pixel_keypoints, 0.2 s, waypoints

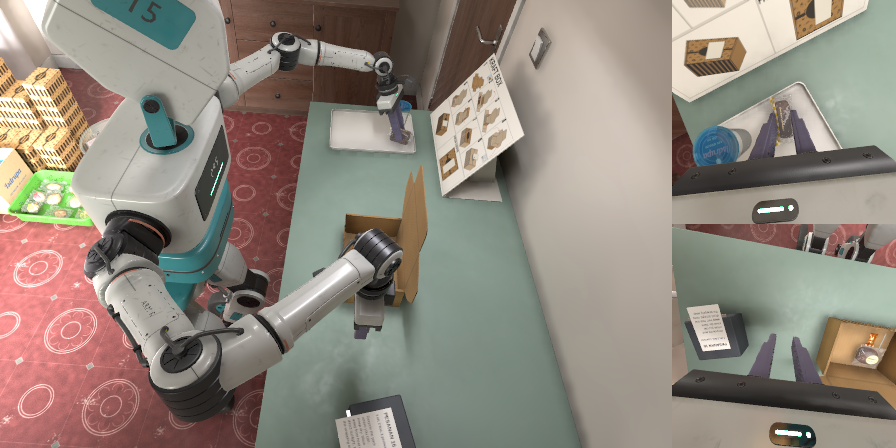R 50 205 816, -5 62 78, 5 -78 62, 30. L 225 -313 1402, 32 70 64, -38 71 -59, 25. Base. Camera 927, 5 -62 -78

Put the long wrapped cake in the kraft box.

R530607500 L555314484562365487565357483
